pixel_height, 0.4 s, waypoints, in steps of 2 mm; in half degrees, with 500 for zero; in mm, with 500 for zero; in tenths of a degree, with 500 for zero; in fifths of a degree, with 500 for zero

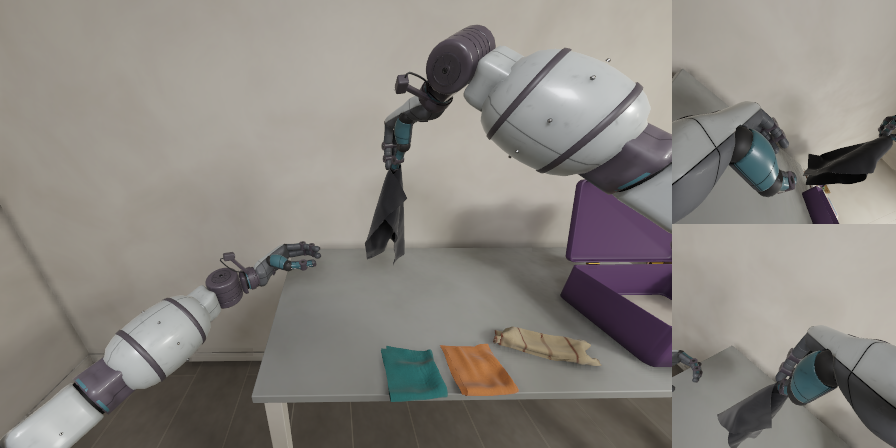R 147 113 627, -5 98 17, -24 -18 95, 0, tips 21 54 151, 30 66 154, 6 64 153. L -72 386 622, 99 -8 -11, -11 1 -99, 44, tips 21 -26 153, 30 -90 155, 6 -90 155. Base. Head 0 24. Camera 1392, 0 41 91, 100 0 0

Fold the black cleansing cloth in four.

R393163639500500500500t504519492i499486494m500493497 L311256502500500500499t499500501i500500500m500500500 B500500500
